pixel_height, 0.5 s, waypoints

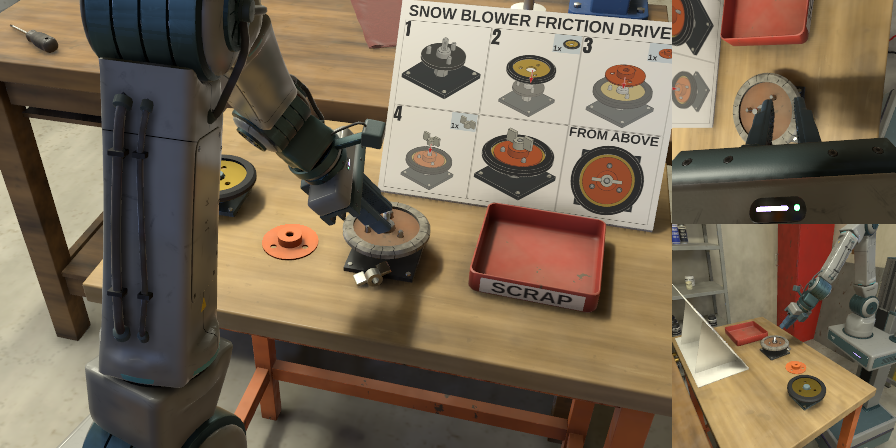R 44 604 815, 57 80 20, -10 31 -95, 22. Camera 718, -1 60 80, 100 2 0

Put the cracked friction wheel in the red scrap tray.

R385247060500500500500
